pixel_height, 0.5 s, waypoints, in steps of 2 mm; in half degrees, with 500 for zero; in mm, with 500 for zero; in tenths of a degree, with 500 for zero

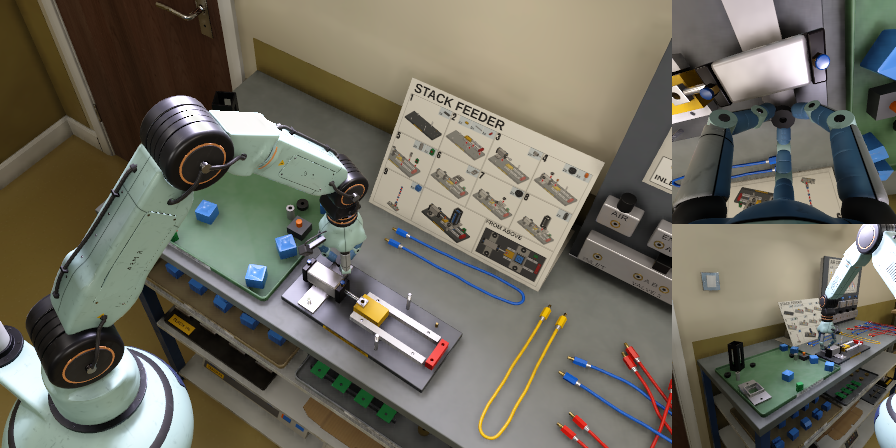R 6 1159 783, 0 100 1, -14 -1 99, 21, tips 0 -19 146, 16 9 146, -16 9 146. Base. Camera 2104, 0 80 60, 100 1 0

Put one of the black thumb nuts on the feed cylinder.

R341258473500500500504t500498500i502501501m499501500
